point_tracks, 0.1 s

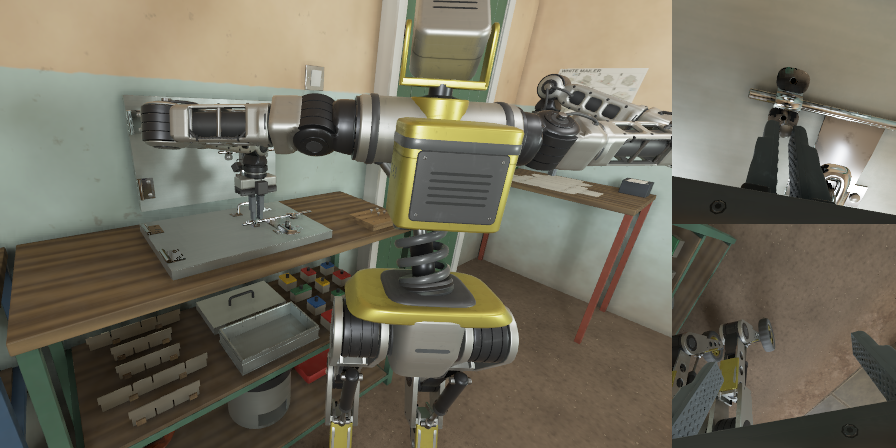R 534 -149 913, -6 93 36, 100 5 4, 110. L -238 -26 1000, -6 93 36, 77 -19 61, 10. Base. Camera 415, 6 -93 -36
0: (542.7, 123.3, 0.869)
1: (506.8, 167.4, 0.911)
2: (553.1, 170.2, 0.916)
10: (254.6, 175.2, 0.956)
11: (260.3, 213.6, 1.009)
12: (251.2, 215.3, 0.991)
base: (0.000, 0.000, 0.000)

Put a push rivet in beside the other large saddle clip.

10: (254.4, 180.3, 0.961)
11: (258.6, 218.5, 1.011)
12: (252.5, 219.8, 0.999)
